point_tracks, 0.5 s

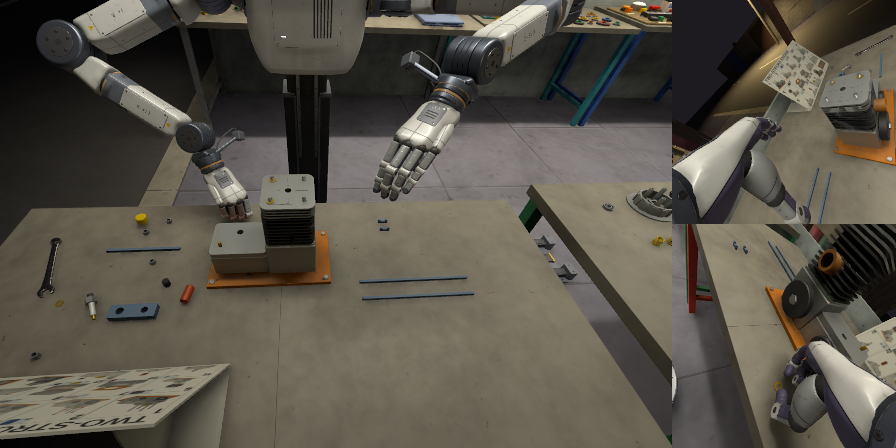R -261 -25 861, -5 69 72, 70 54 -47, 10, tips 17 29 106, 18 65 108, 7 44 74, -10 41 66, -21 39 59. L 116 -84 578, -16 77 61, 63 -40 67, 96, tips 15 19 119, 21 -112 121, 4 -112 122, -12 -113 118, -28 -111 98. Base. Camera 626, 5 -69 -72
0: (230.4, 178.8, 0.775)
1: (235.8, 210.8, 0.868)
2: (242.0, 216.6, 0.854)
3: (0.017, 0.029, 0.106)
4: (0.018, 0.065, 0.108)
5: (0.007, 0.044, 0.074)
6: (-0.010, 0.041, 0.066)
7: (-0.021, 0.039, 0.059)
10: (419.9, 112.0, 0.504)
11: (413.3, 168.0, 0.616)
12: (381.5, 187.3, 0.539)
13: (0.015, 0.019, 0.119)
14: (0.021, -0.112, 0.121)
15: (0.004, -0.112, 0.122)
16: (-0.012, -0.113, 0.118)
17: (-0.028, -0.111, 0.098)
base: (0.000, 0.000, 0.000)

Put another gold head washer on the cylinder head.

0: (231.6, 184.4, 0.786)
1: (236.8, 215.5, 0.880)
2: (242.8, 221.2, 0.866)
3: (0.017, 0.028, 0.107)
4: (0.017, 0.065, 0.108)
10: (419.9, 111.8, 0.504)
11: (413.3, 167.9, 0.616)
12: (381.5, 187.1, 0.539)
17: (-0.028, -0.110, 0.098)
